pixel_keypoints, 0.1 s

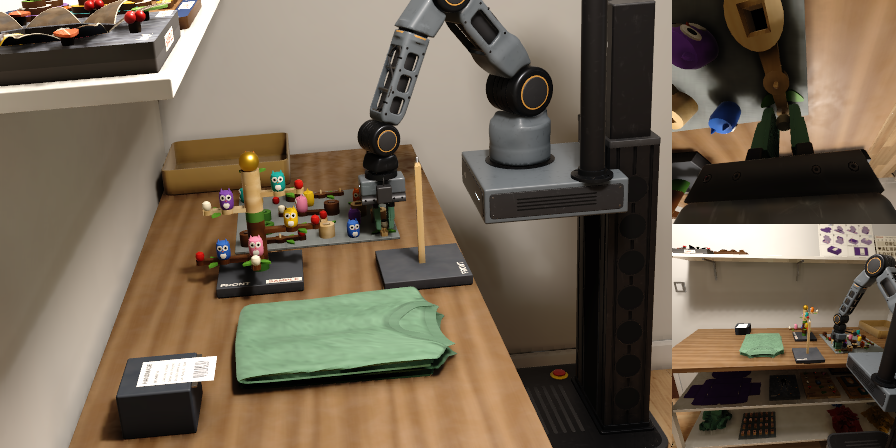R 104 -6 2129, 7 94 34, 99 -10 6, 16. Base. Camera 1594, -8 -94 -34

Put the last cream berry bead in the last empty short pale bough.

R543422501540502502554499501 B500500500
